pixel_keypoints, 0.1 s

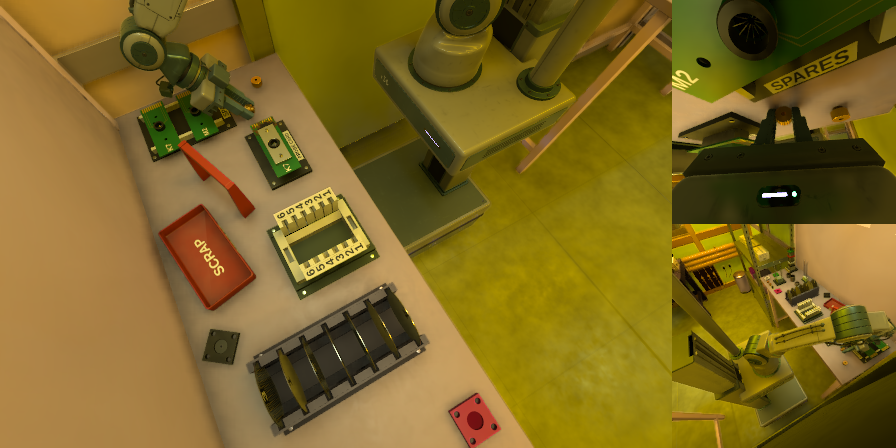R -205 -266 735, 62 25 75, -5 -93 36, 22. Base. Camera 1440, -4 -37 -93

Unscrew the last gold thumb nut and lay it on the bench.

R359271478409324488409313477 B500500500
